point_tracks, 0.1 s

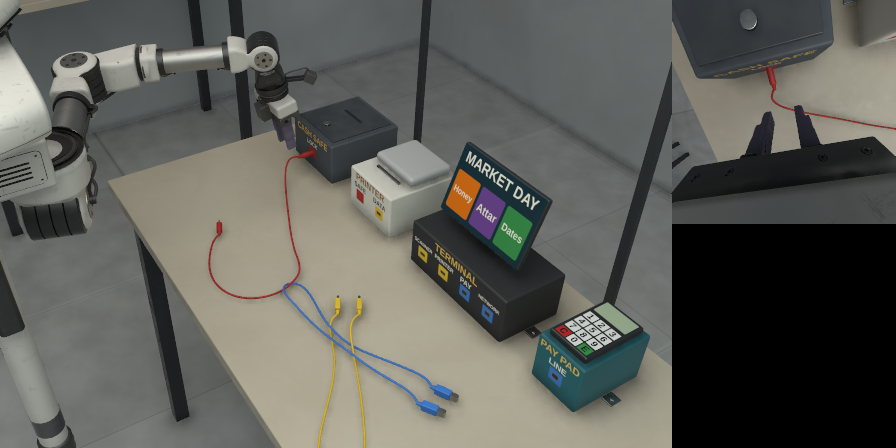R -109 -188 1711, 17 72 68, 52 52 -68, 30. Base. Camera 1006, 0 -79 -61
0: (273.2, 93.2, 1.630)
1: (280.2, 133.3, 1.728)
2: (291.0, 143.2, 1.694)
base: (0.000, 0.000, 0.000)

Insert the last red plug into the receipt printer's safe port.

0: (273.7, 93.4, 1.629)
1: (280.6, 133.4, 1.727)
2: (291.4, 143.4, 1.693)
base: (-0.002, -0.028, 0.001)
